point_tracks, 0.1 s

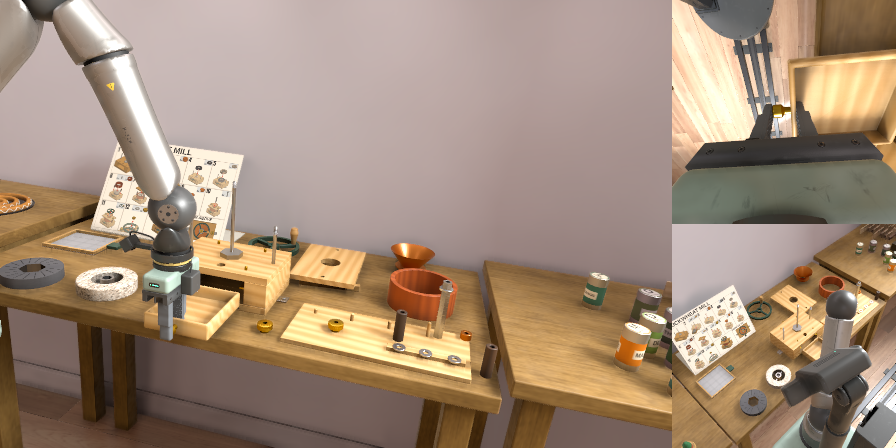R -294 185 859, -10 95 29, 20 -27 94, 31. Base. Camera 499, 10 -95 -30
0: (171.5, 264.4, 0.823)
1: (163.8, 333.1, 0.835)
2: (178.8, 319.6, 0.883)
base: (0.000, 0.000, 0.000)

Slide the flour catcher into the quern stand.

0: (171.9, 264.2, 0.825)
1: (169.3, 328.3, 0.852)
2: (175.3, 322.7, 0.871)
